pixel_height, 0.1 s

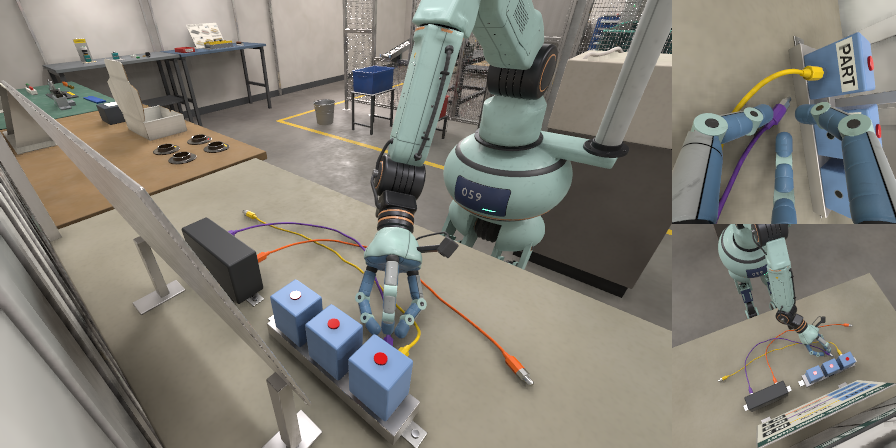R 62 403 336, -15 55 -82, -90 -42 -11, 26, tips 0 -21 146, 18 11 146, -18 10 147. Base. Camera 432, -2 55 84, 100 4 0

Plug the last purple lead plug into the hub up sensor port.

R387335019500500500500t500500500m500500500 B500500500
